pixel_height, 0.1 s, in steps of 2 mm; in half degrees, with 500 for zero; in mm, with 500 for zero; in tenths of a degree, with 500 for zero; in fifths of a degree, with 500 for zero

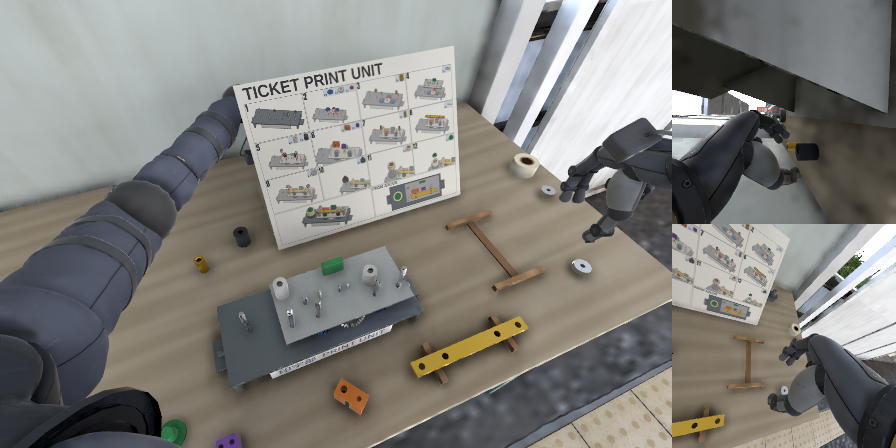R 328 326 288, 0 100 0, 14 0 99, 54, tips 15 12 124, 24 81 125, 6 81 125, -10 40 66, -21 39 59. L -22 475 668, 40 70 60, -91 21 37, 47, tips 15 -16 125, 23 -78 126, 7 -78 125, -10 -40 66, -21 -39 60. Base. Head 18 50. Camera 1379, 0 77 64, 100 0 0

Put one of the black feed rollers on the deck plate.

R581212526500500500499t500500500i500500500m500500500r500500499l500500500 L327142442500500500489t500494500i500506500m500505500r500500500l500500500 B500500500
